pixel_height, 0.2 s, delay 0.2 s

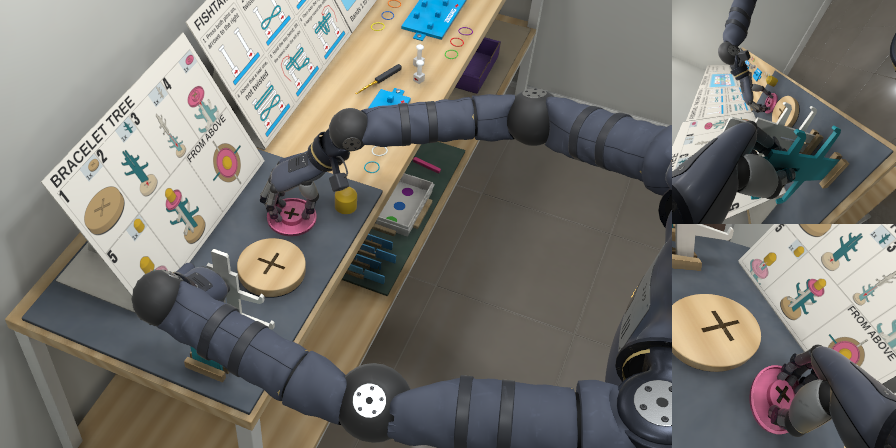R -78 1285 1196, 0 100 0, -100 0 0, 35, tips 15 23 124, 22 72 126, 4 73 125, -12 66 122, -28 67 109. L -206 1173 868, -25 96 14, -56 -2 -83, 0, tips 16 -40 124, 20 -55 125, 4 -54 125, -13 -51 122, -28 -52 109. Camera 1311, 0 74 67, 100 0 0

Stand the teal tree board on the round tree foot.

R293191076500501500485t503527492i499483496m500490497r500501500l500500500 L199304181500497500500t504462478i500521489m500511494r501507496l500500500
